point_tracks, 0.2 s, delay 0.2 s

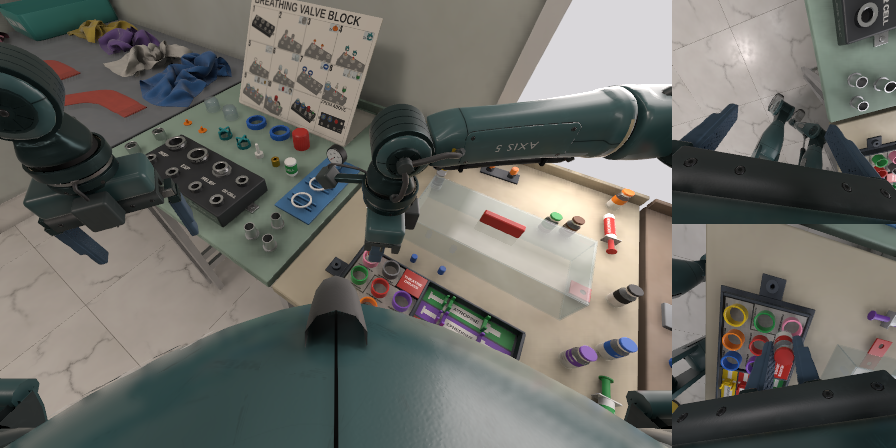R 67 40 457, -1 61 79, 12 -79 61, 23. L -269 22 386, 0 62 78, 91 -32 26, 110. Base. Head 0 52. Camera 1316, 0 -62 -79
0: (385.8, 197.8, 0.361)
1: (374.2, 257.5, 0.444)
2: (375.1, 236.2, 0.470)
10: (86.1, 174.0, 0.293)
11: (193.9, 224.0, 0.403)
12: (94.0, 254.3, 0.370)
base: (0.000, 0.000, 0.000)
head: (0.000, 0.907)

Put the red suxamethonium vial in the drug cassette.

0: (398.0, 225.7, 0.338)
1: (386.7, 282.0, 0.421)
2: (380.0, 260.8, 0.444)
10: (86.0, 174.1, 0.293)
11: (193.8, 224.0, 0.403)
12: (93.9, 254.4, 0.370)
head: (0.000, 0.905)
